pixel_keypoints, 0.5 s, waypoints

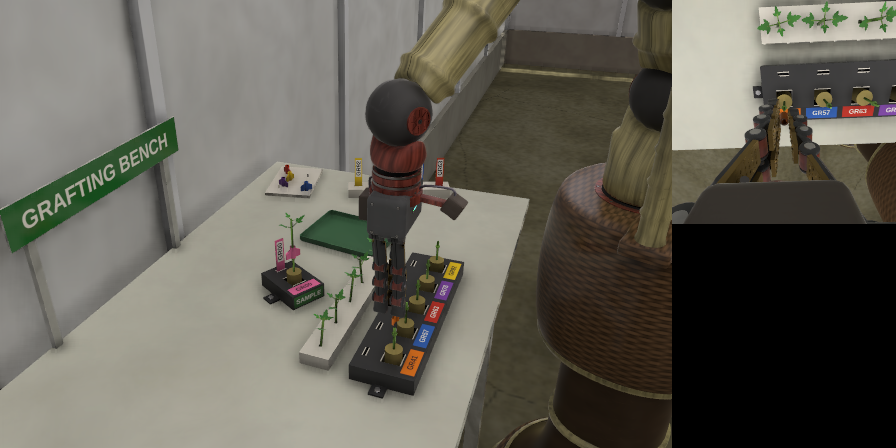R 80 107 917, 1 88 47, 37 -44 82, 9. Base. Camera 669, -1 -88 -48

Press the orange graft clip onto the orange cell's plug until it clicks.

R557508504551624506557610502 B501499500
